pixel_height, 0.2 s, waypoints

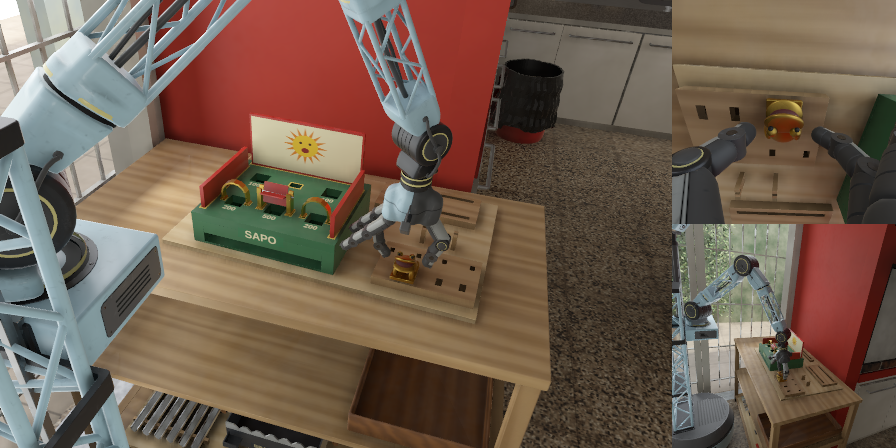R 178 689 924, 3 100 8, -95 0 32, 67, tips 0 -46 176, 30 125 157, 0 44 178, -30 125 157. Camera 777, 2 56 83, 100 -4 0

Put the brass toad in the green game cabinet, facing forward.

R405258072500501500501t500500500i500499501m500500500r500499501
